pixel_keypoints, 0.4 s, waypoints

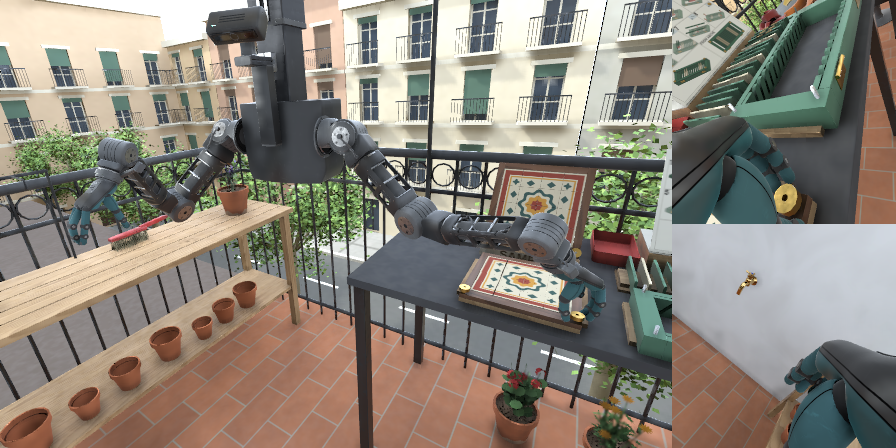R -625 22 918, 5 93 36, -46 35 -82, 96, tips 15 -12 123, 21 106 124, 4 106 125, -13 107 122. L 533 201 752, 6 93 36, -99 10 -10, 34, tips 15 -22 124, 24 -72 125, 6 -72 125, -10 -40 65. Base. Camera 533, -6 -93 -36

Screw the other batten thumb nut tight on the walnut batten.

R256447500290499500247523500 L750562499730639489747626513t500500500i500500500m500500500r500500501 B500500500
